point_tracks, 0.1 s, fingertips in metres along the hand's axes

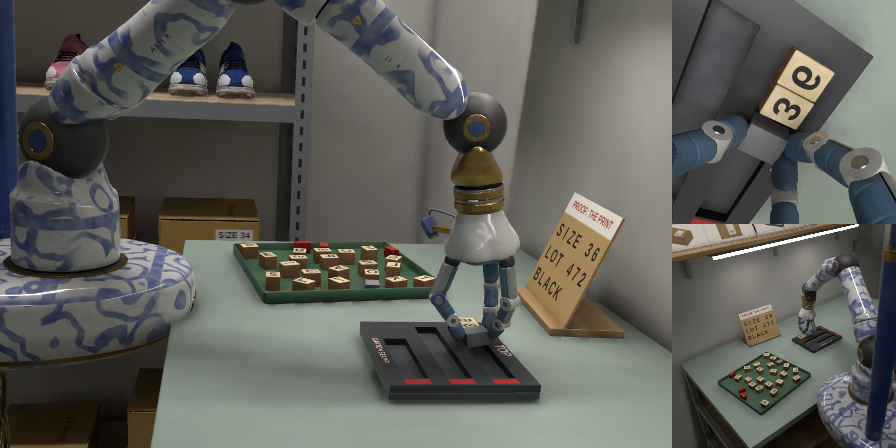R 187 126 1026, 10 97 23, 99 -12 11, 19, tips 0 -35 147, 7 5 147, -7 5 147. Base. Camera 372, 5 -98 -21
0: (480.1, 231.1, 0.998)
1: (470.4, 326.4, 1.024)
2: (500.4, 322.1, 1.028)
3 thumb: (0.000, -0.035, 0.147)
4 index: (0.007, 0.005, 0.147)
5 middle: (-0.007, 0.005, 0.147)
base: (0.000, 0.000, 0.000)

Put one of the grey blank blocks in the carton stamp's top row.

0: (481.1, 232.7, 0.998)
1: (475.1, 327.0, 1.025)
2: (493.8, 324.7, 1.028)
3 thumb: (0.000, -0.028, 0.144)
4 index: (0.004, 0.000, 0.144)
5 middle: (-0.004, 0.000, 0.144)
